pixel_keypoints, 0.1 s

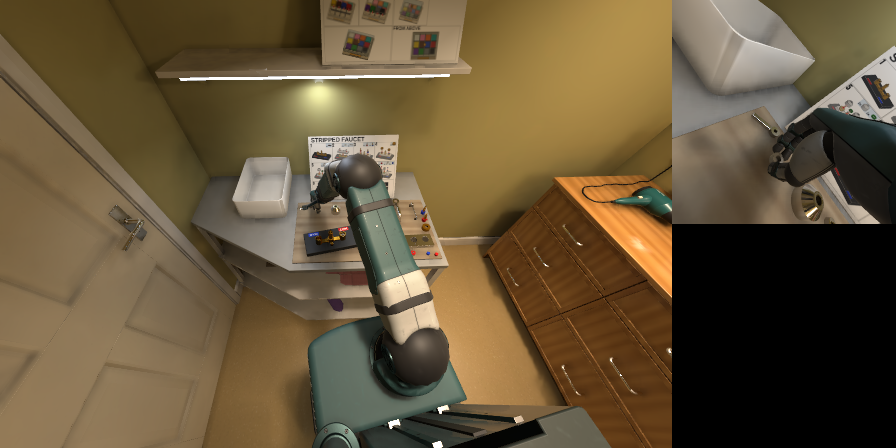R -88 -70 1040, 0 62 79, -33 -74 58, 13, tips 16 31 124, 24 60 125, 6 59 125. Base. Head -12 52. Camera 821, 0 -62 -78

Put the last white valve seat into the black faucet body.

R477456453480488460479483453t500506499i500497499m500498499
